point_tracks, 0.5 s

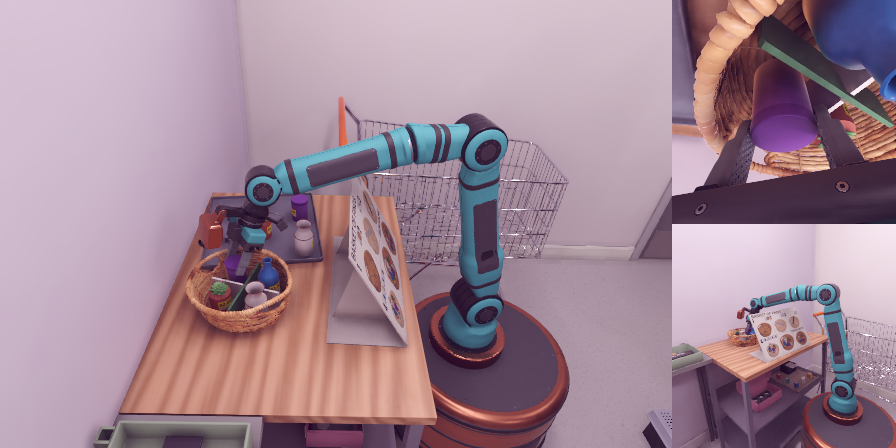R -258 102 1144, -37 87 34, 56 50 -67, 54. Base. Camera 1692, 3 -82 -58
0: (248.6, 222.3, 1.104)
1: (228.8, 255.0, 1.169)
2: (240.5, 271.1, 1.120)
base: (0.000, 0.000, 0.000)

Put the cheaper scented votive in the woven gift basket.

0: (249.3, 227.0, 1.112)
1: (229.9, 259.6, 1.176)
2: (241.0, 274.9, 1.129)
